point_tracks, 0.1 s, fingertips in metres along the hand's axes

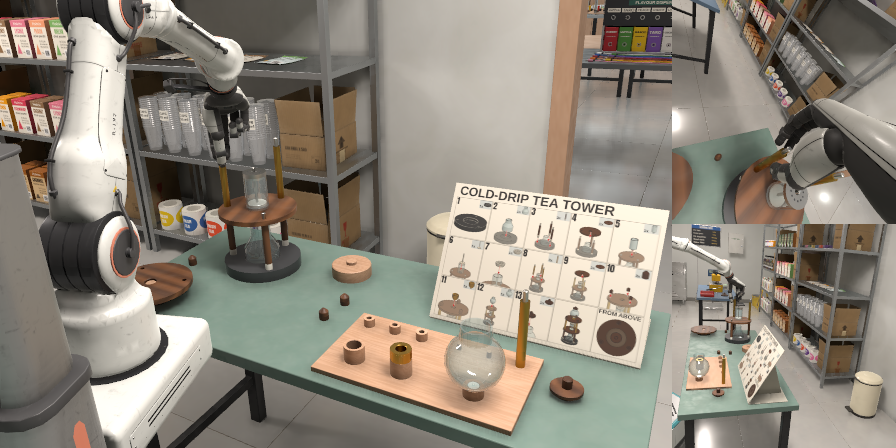R -285 -171 1529, 3 91 42, -18 -41 89, 33, tips 21 39 177, 34 94 178, 9 93 178, -14 58 93, -30 56 83. Camera 731, -5 -92 -39
0: (214.9, 106.6, 1.479)
1: (220.5, 157.6, 1.506)
2: (220.2, 151.0, 1.553)
3 thumb: (0.021, 0.039, 0.177)
4 index: (0.034, 0.094, 0.178)
5 middle: (0.009, 0.093, 0.178)
6 ring: (-0.014, 0.058, 0.093)
7 little: (-0.030, 0.056, 0.083)

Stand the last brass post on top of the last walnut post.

0: (213.5, 95.3, 1.468)
1: (219.2, 147.0, 1.495)
2: (218.9, 140.5, 1.543)
3 thumb: (0.021, 0.038, 0.177)
5 middle: (0.009, 0.094, 0.178)
6 ring: (-0.014, 0.057, 0.094)
7 little: (-0.030, 0.055, 0.085)
